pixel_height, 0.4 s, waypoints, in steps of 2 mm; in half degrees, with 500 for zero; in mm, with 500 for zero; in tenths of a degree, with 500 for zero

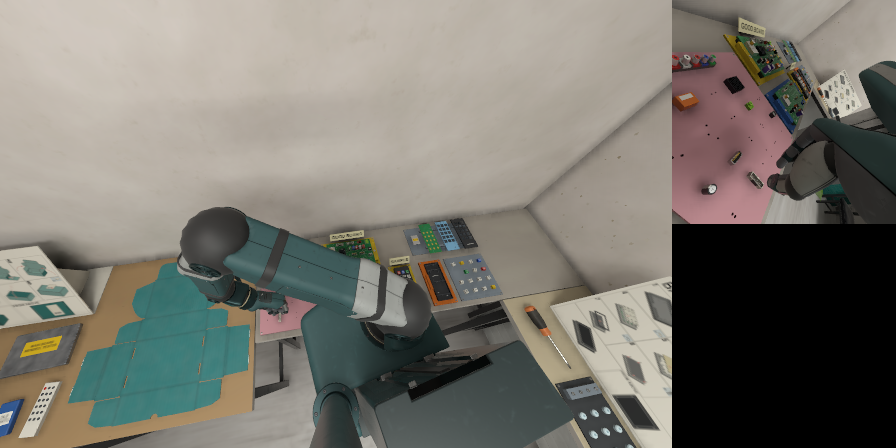R -198 813 162, 4 97 -25, 99 -1 14, 4, tips 15 33 124, 15 61 126, 6 44 74. Base. Camera 1684, 0 84 54, 100 0 0

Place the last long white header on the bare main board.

R278315414500498500499t500499500i500500499m500500500 B500500500
